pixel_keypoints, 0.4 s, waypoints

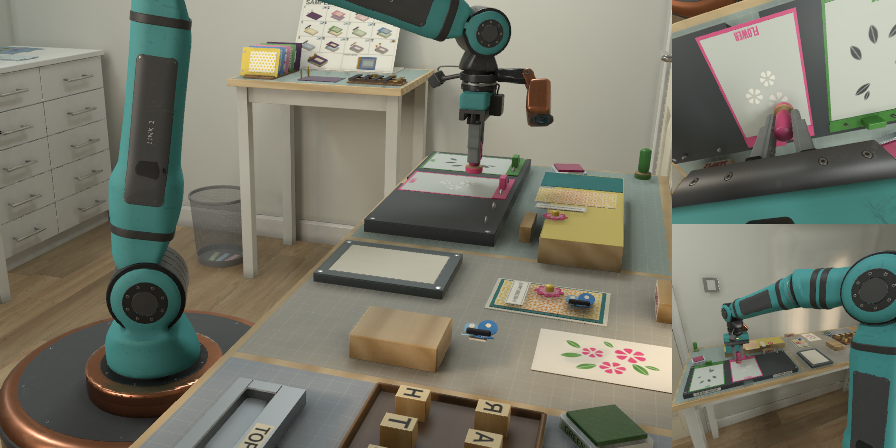R 258 -129 1446, 0 95 32, 34 -31 89, 21. Base. Camera 422, 0 -95 -32

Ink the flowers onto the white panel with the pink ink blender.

R639318504633416506636410501 B500500500
